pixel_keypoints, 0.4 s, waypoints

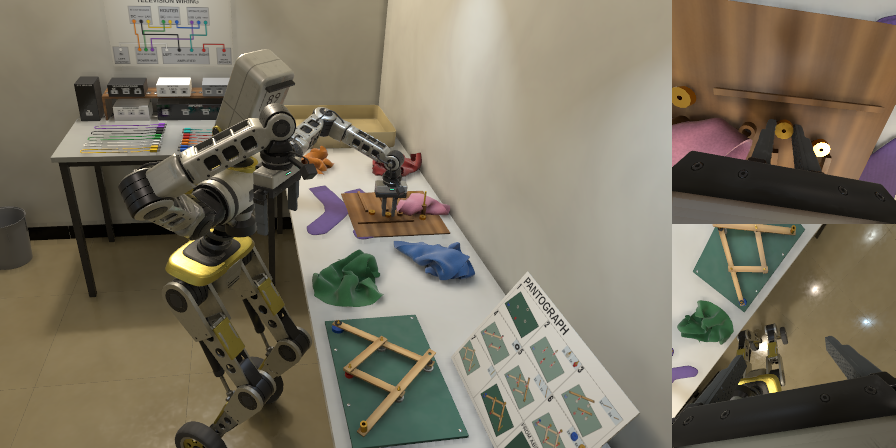R -122 -16 1154, -5 86 51, -45 44 -78, 110. L 193 -42 2009, -5 86 51, -100 -2 -7, 23. Base. Camera 999, 5 -86 -51

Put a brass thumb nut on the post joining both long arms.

R441410500 L555425491549469492555470491
